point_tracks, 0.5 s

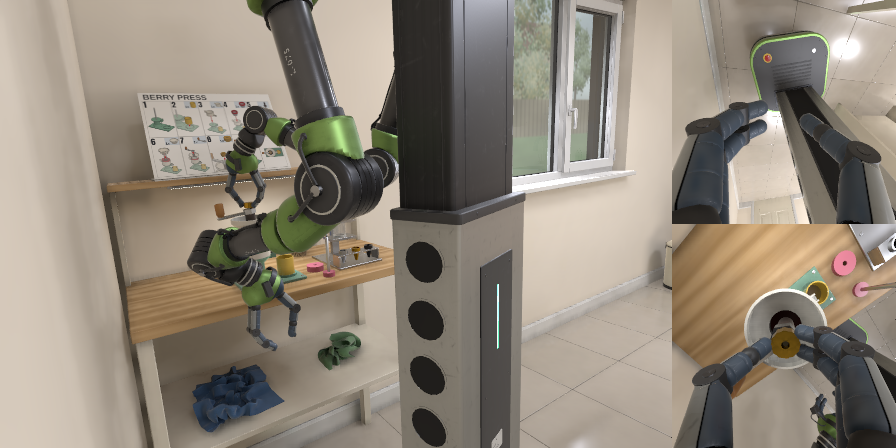R -255 -65 1118, 8 94 34, 100 -5 -8, 23, tips 0 -21 145, 12 19 146, -12 19 146. L -119 243 832, 32 93 15, 80 -35 49, 34, tips 0 26 145, 12 -25 146, -12 -25 146. Base. Camera 1255, -7 -98 -18
0: (240.6, 159.8, 1.076)
1: (240.0, 201.2, 1.119)
2: (254.4, 200.3, 1.116)
3: (0.000, -0.021, 0.145)
4: (0.012, 0.019, 0.146)
5: (-0.012, 0.019, 0.146)
10: (260.5, 284.9, 0.814)
11: (290.5, 329.4, 0.845)
12: (269.0, 341.7, 0.819)
13: (0.000, 0.026, 0.145)
14: (0.012, -0.025, 0.146)
15: (-0.012, -0.025, 0.146)
base: (0.000, 0.000, 0.000)

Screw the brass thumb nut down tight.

0: (248.4, 159.2, 1.085)
1: (241.6, 201.9, 1.098)
2: (254.0, 199.6, 1.137)
3: (0.000, -0.023, 0.145)
4: (0.012, 0.021, 0.146)
5: (-0.012, 0.023, 0.146)
10: (260.5, 285.0, 0.814)
11: (290.5, 329.4, 0.845)
12: (269.0, 341.7, 0.819)
